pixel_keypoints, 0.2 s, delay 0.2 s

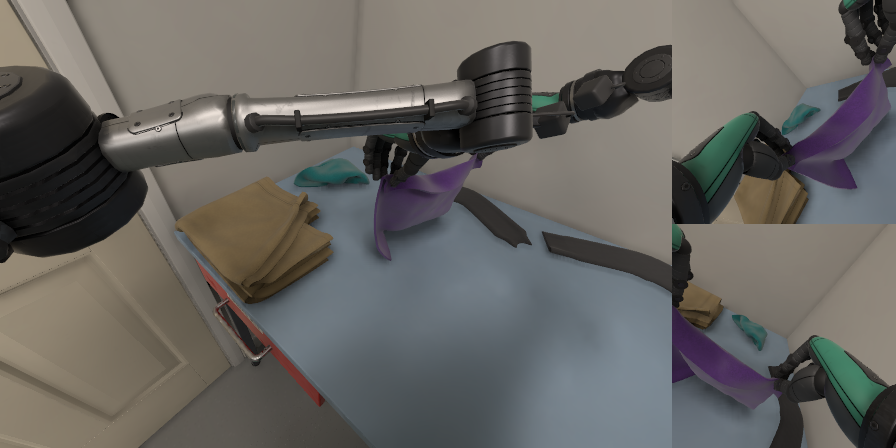R 278 -144 497, -24 57 79, -51 -77 40, 0, tips 15 37 125, 21 52 126, 9 53 126, -13 47 121, -28 49 109. L 93 -81 422, -15 53 83, 16 84 -51, 1, tips 17 -37 124, 21 -54 127, 3 -54 126, -12 -47 121, -27 -49 109. Base. Head -5 28. Camera 1225, 2 -76 -65

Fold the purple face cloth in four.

R736258349670367395665359392t507546472i497473486m496487493r500500500l500501500 L602275385565396429563385423t505457475i497527486m502514493r500500500l500500500 B500500500 E501500
